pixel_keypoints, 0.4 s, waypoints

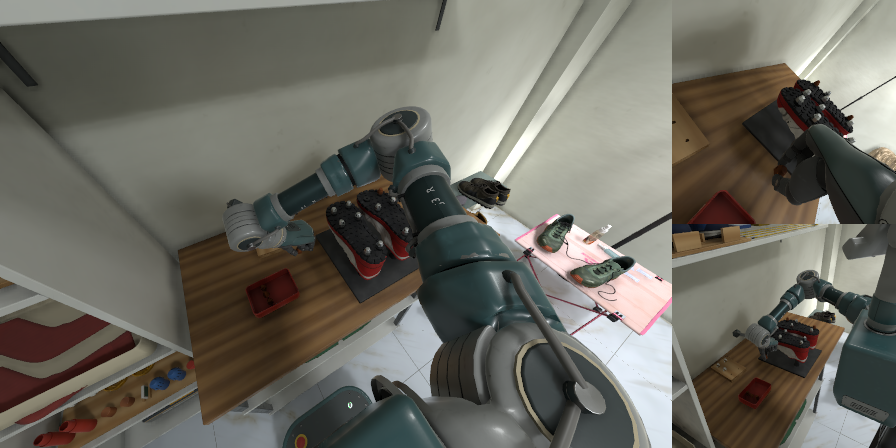R -103 70 625, 1 65 76, 73 -53 43, 4, tips 15 33 124, 16 59 126, 7 45 63, -10 43 56, -22 42 51. Base. Head -30 49. Camera 677, 0 -65 -76

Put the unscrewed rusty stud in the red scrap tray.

R436549558443583554448579546t502516495i503484494m500500500r500500500l500500500 B500500500
